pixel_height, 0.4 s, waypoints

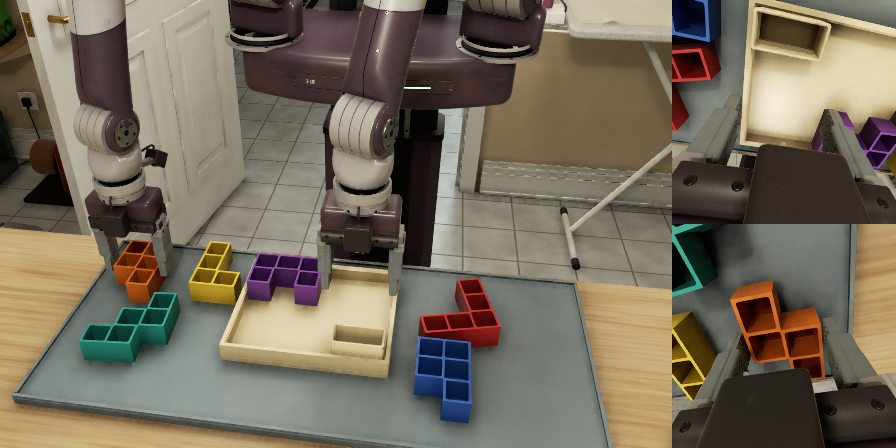R -297 603 769, 1 100 0, -99 0 16, 73. L 28 552 666, 0 100 0, -99 -1 15, 78. Base. Camera 650, 0 57 82, 100 1 0

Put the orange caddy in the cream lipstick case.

R136252064500500500483 L433314095500500499500 B500500500
